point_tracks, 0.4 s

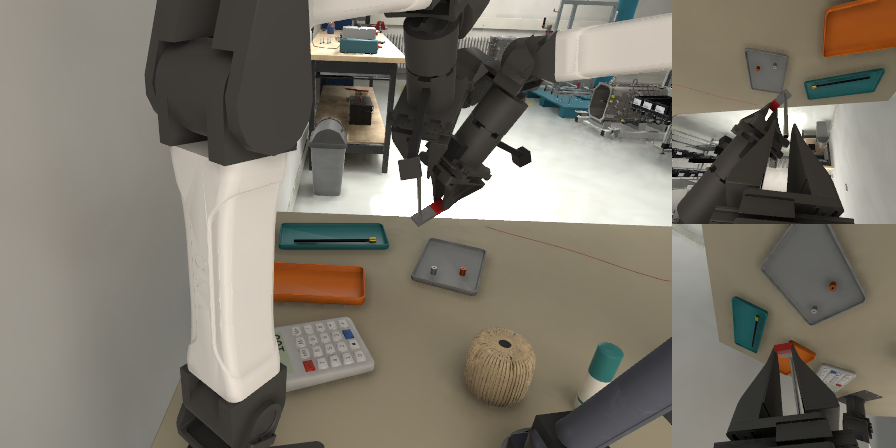R 178 -38 714, -47 71 52, 50 70 -51, 19. L 116 -76 592, 18 51 84, -90 -25 35, 22. Camera 425, 3 -88 -47
0: (490.2, 140.8, 0.651)
1: (435.4, 192.0, 0.724)
2: (450.2, 207.8, 0.704)
10: (418.0, 103.1, 0.491)
11: (405.1, 164.6, 0.600)
12: (434.6, 171.0, 0.585)

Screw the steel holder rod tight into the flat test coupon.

0: (490.1, 140.8, 0.651)
1: (437.2, 194.0, 0.721)
2: (448.1, 205.8, 0.706)
10: (419.2, 103.3, 0.492)
11: (407.7, 175.0, 0.591)
12: (433.5, 160.8, 0.596)
